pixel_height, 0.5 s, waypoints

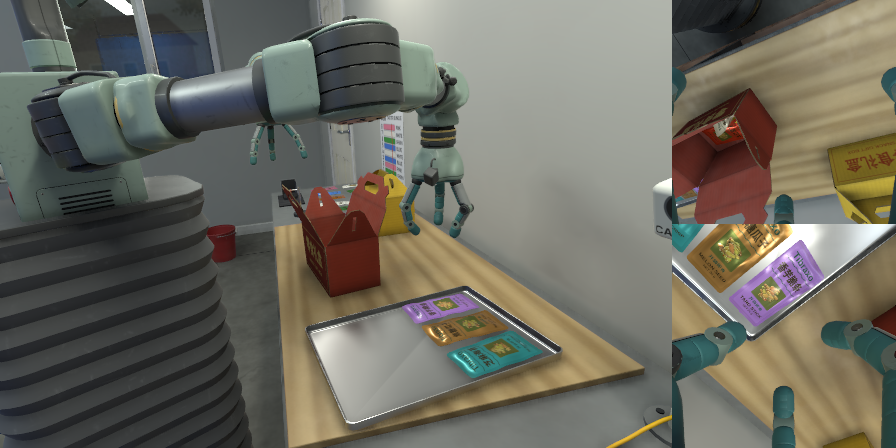R 171 229 653, -1 100 4, -63 -4 78, 62, tips 0 -39 147, 34 19 147, -34 19 147. L -182 122 1058, 2 100 -8, -32 8 94, 142, tips 0 82 147, 71 -41 147, -71 -41 147. Base. Camera 426, -3 31 95, 100 9 0

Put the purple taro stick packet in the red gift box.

R438287065501548501501t500500500i500500500m499501500 L276156303500500500500 B500500500
